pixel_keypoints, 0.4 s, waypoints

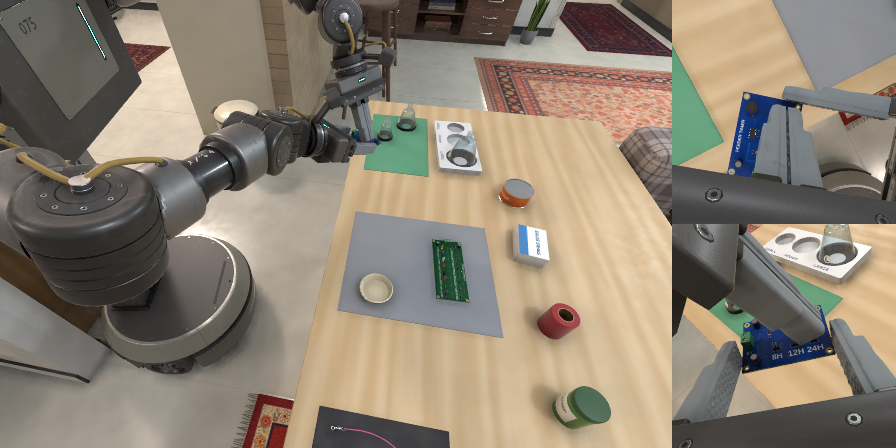R 45 -181 676, 68 -17 71, 66 58 -48, 69. L 63 -187 661, 28 84 47, -75 50 -44, 0. Camera 536, 1 -65 -76

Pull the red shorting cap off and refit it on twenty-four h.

R480370500508359496534384503 L515280508525373505533366509
